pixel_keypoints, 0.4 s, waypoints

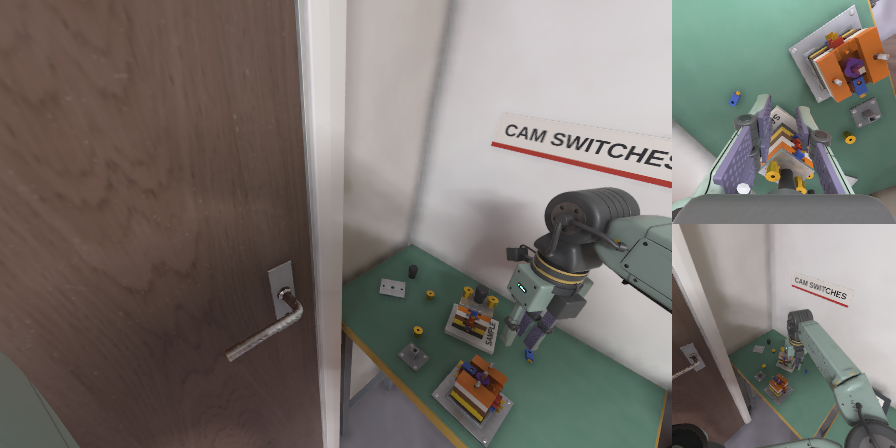R 323 195 484, -1 84 54, -99 6 -11, 26. Base. Camera 548, 0 -84 -55

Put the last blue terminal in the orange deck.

R726611613711680581685668618 B500500500
